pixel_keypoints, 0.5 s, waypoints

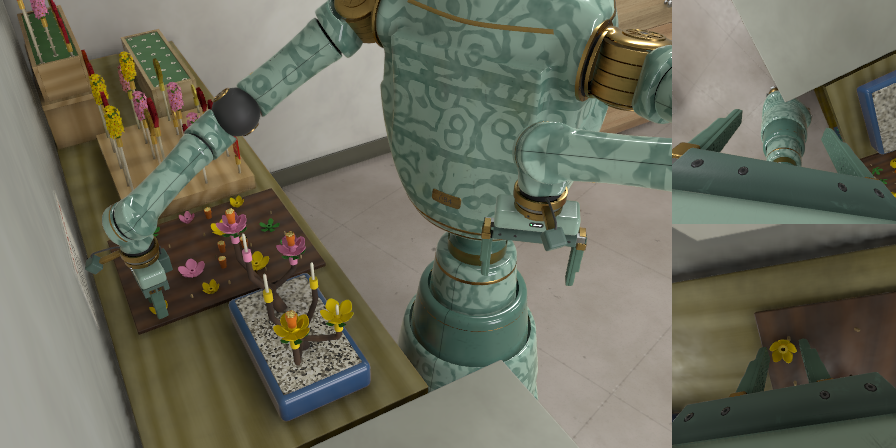R -349 156 1294, 6 78 63, -51 -51 69, 42. L 284 69 982, 6 78 63, -97 -11 22, 110. Base. Camera 949, -6 -77 -63

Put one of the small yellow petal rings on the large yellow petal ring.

R307550500326632502317605499 L699473500 B500500500
